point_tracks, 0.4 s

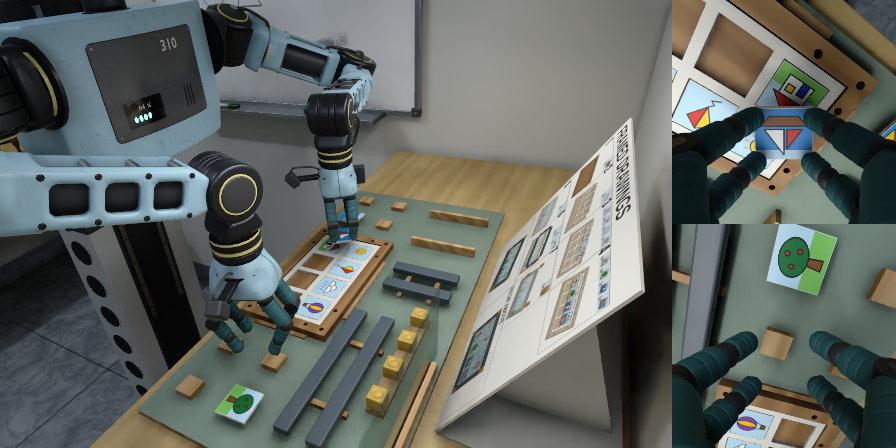R -103 148 594, 9 86 51, -98 0 18, 34, tips 19 -25 131, 19 25 131, -19 25 131, -19 -25 131. L 12 8 838, 9 85 51, -9 -50 86, 26, tips 19 21 131, 19 -21 131, -19 -21 131, -19 21 131. Base. Camera 492, -9 -86 -50
0: (240.4, 260.4, 0.533)
1: (277.8, 334.4, 0.589)
2: (239.4, 332.5, 0.599)
3: (0.019, -0.025, 0.131)
4: (0.019, 0.025, 0.131)
5: (-0.019, 0.025, 0.131)
6: (-0.019, -0.025, 0.131)
10: (335.4, 169.2, 0.776)
11: (339.9, 221.4, 0.857)
12: (342.4, 233.8, 0.818)
13: (0.019, 0.021, 0.131)
14: (0.019, -0.021, 0.131)
15: (-0.019, -0.021, 0.131)
16: (-0.019, 0.021, 0.131)
base: (0.000, 0.000, 0.000)

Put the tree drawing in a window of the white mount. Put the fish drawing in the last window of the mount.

0: (209.5, 303.6, 0.480)
1: (250.9, 386.2, 0.529)
2: (214.3, 373.3, 0.551)
3: (0.019, -0.025, 0.132)
10: (291.5, 199.1, 0.708)
11: (305.5, 255.5, 0.781)
12: (296.6, 265.3, 0.757)
13: (0.019, 0.010, 0.127)
14: (0.019, -0.005, 0.125)
15: (-0.019, -0.005, 0.125)
16: (-0.019, 0.006, 0.126)
